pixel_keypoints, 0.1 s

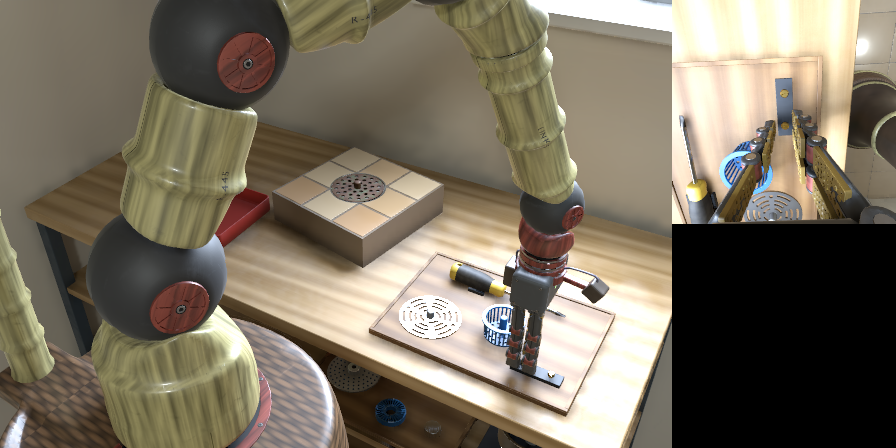R 294 198 1101, 3 81 58, -55 50 -67, 22. Base. Camera 849, -3 -82 -57

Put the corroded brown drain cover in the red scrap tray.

R697567483692644486683670485
